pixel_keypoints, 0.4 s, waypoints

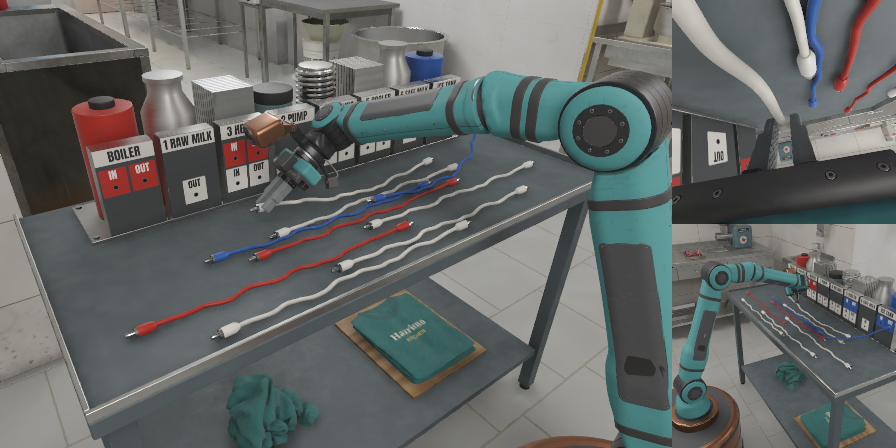R -149 -43 1050, -67 74 -6, 55 43 -72, 16. Camera 568, 2 -86 -51

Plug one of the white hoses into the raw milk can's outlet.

R441442387394490420394497427
